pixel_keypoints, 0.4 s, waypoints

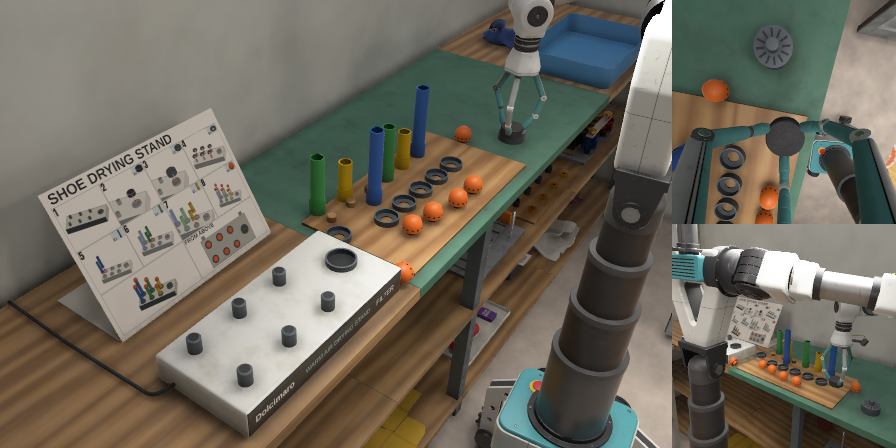R 442 -248 1738, -1 81 59, 56 49 -66, 47, tips 0 -28 198, 27 15 199, -27 16 199. Base. Camera 1742, 1 -81 -58

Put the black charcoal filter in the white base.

R681285500666345497681358503t500512497i483490495m516490495 B500501501
